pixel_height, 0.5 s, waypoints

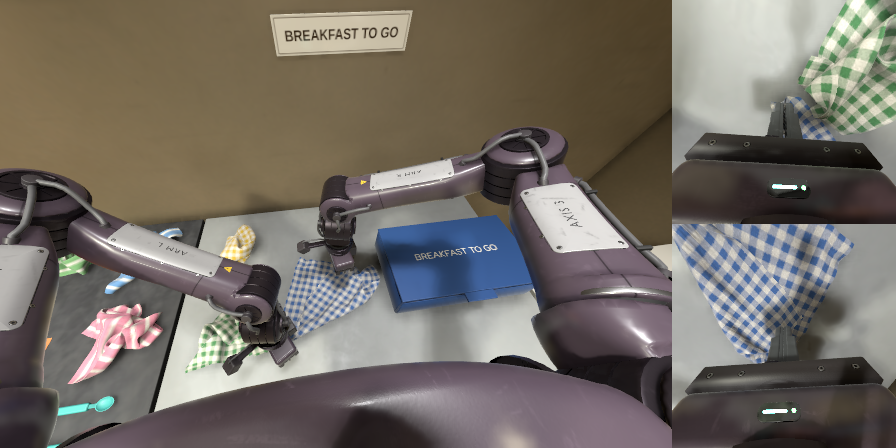R 7 602 305, 0 100 0, -30 0 95, 0. L -134 643 110, -1 100 0, -62 0 78, 2. Base. Head -8 52. Camera 670, 0 79 61, 100 0 0

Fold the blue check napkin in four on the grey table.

R338267054500461500545 L282344027500500500502 B500500500
